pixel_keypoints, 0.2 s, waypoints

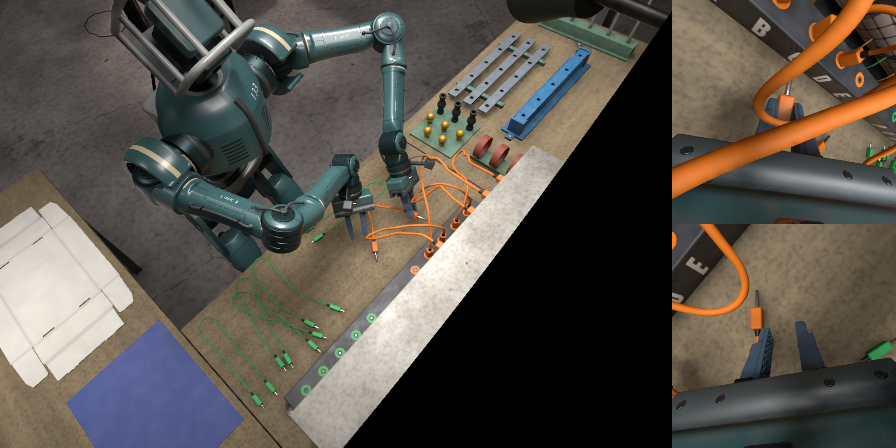R 64 24 1223, 19 85 49, -97 24 -2, 27. L 219 -35 1233, 32 87 37, -49 49 -72, 15. Base. Camera 1134, -9 -50 -86

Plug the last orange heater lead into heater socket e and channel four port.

R513458498528510498512516498 L562427498572486502574481493 B501502506
